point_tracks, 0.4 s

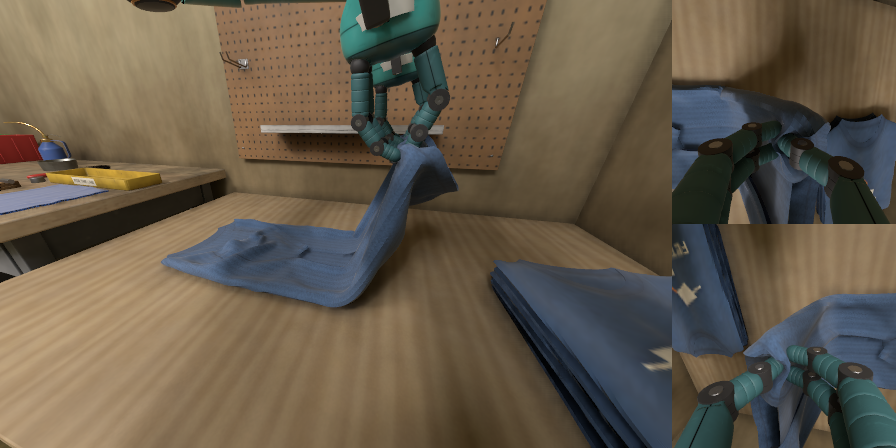R 78 -91 261, 27 85 45, -93 11 35, 0, tips 0 -8 146, 12 10 145, -12 7 148. L 131 -163 420, 27 85 44, 93 -11 -35, 0, tips 0 3 145, 12 -10 147, -12 -11 145. Base. Head 42 24. Camera 274, 0 -91 -41
0: (384.5, 13.8, 0.207)
1: (410.8, 142.8, 0.258)
2: (393.0, 146.8, 0.265)
3: (0.000, -0.008, 0.146)
4: (0.012, 0.010, 0.145)
5: (-0.012, 0.007, 0.148)
10: (395.2, 60.3, 0.366)
11: (410.4, 134.4, 0.416)
12: (399.3, 137.1, 0.423)
13: (0.000, 0.003, 0.145)
14: (0.012, -0.010, 0.147)
15: (-0.012, -0.011, 0.145)
base: (0.000, 0.000, 0.000)
head: (0.733, 0.418)

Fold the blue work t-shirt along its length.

0: (384.4, 13.4, 0.207)
1: (410.8, 142.6, 0.258)
2: (393.0, 146.5, 0.265)
3: (0.000, 0.025, 0.123)
4: (0.012, -0.014, 0.134)
5: (-0.012, -0.023, 0.131)
10: (395.3, 60.0, 0.366)
11: (410.4, 134.2, 0.416)
12: (399.3, 136.8, 0.423)
13: (0.000, -0.028, 0.122)
14: (0.012, 0.018, 0.131)
15: (-0.012, 0.013, 0.133)
base: (-0.002, 0.004, 0.000)
head: (0.731, 0.418)
